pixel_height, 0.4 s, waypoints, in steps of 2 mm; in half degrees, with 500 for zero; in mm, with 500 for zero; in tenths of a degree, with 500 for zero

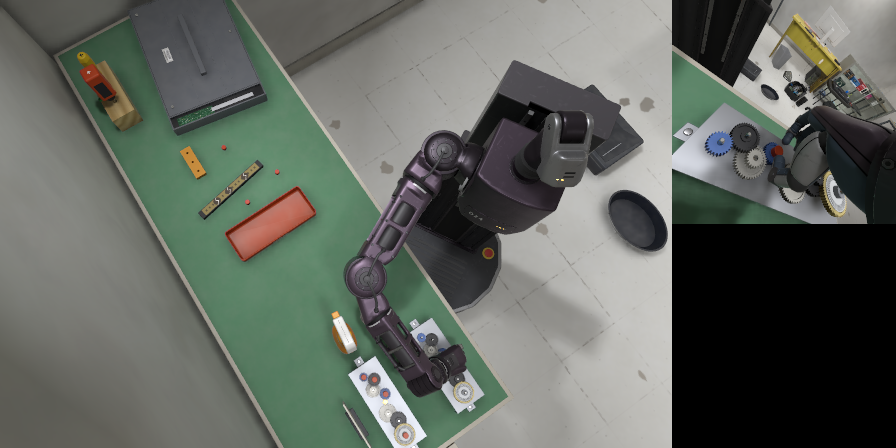R 273 1329 -2, 0 100 0, 91 0 42, 9, tips 15 23 91, 15 53 92, 6 37 55, -9 35 50, -18 34 45. Base. Camera 2234, 0 97 25, 100 0 0

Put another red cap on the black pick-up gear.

R435341479500521501502i499503500m500500506r500500502l500500502 B500500500
